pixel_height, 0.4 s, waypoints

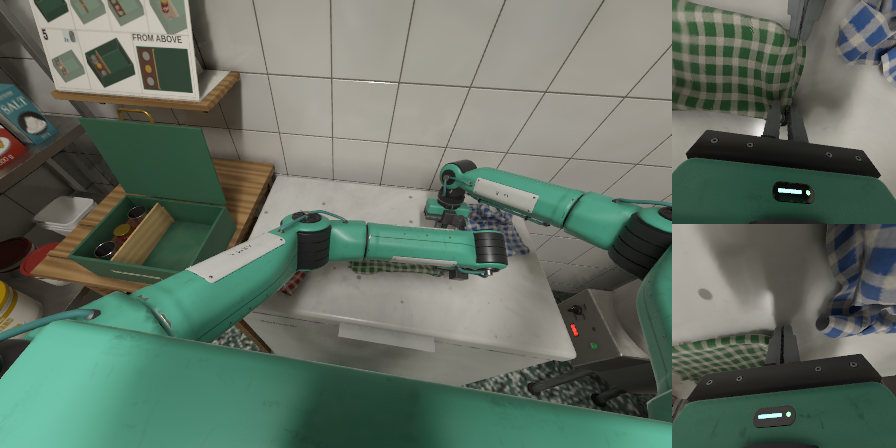R 312 636 446, -5 95 -30, 99 0 -15, 2. L 299 638 342, -5 95 32, 99 8 -11, 11. Base. Head 9 52. Camera 654, 0 79 62, 100 0 0

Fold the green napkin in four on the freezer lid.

R436236018500500500502 L440266016500500499491 B500500500
